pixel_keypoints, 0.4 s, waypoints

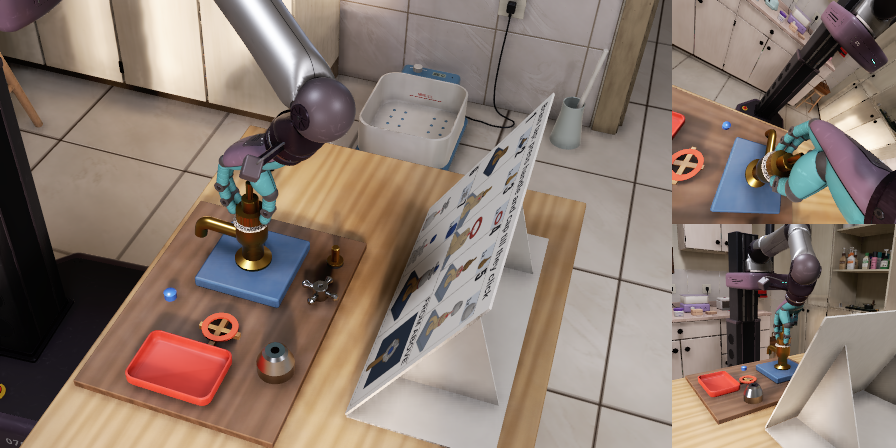R -120 -22 1221, -2 73 68, -81 -41 42, 35, tips 14 20 125, 24 69 125, 7 71 126, -10 43 56, -22 42 51. Camera 946, 2 -73 -68

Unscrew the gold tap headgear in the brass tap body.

R410373501434492498394460504t501491499i499511499m500509499r500498504l500498503
